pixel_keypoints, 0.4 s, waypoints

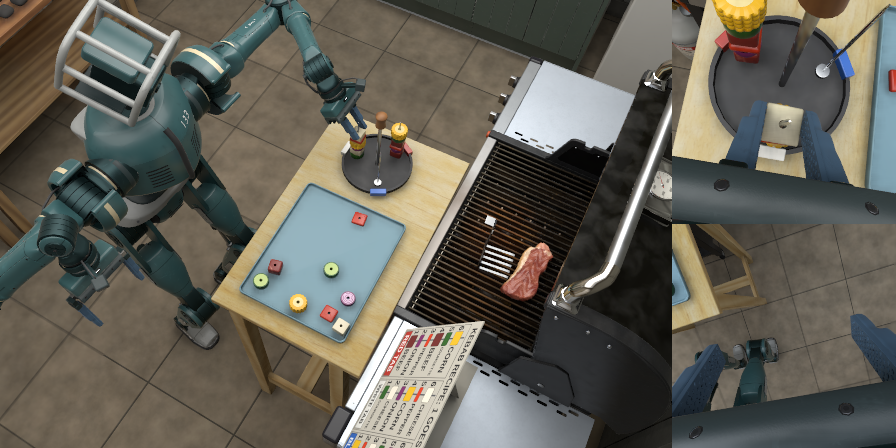R -443 148 1257, 24 61 75, -56 72 -41, 110. L 60 -252 1667, 50 65 58, -50 76 -42, 31. Base. Camera 1453, 0 -49 -87

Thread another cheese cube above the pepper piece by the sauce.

R250557500 L499308500515374497528344503 B500500500
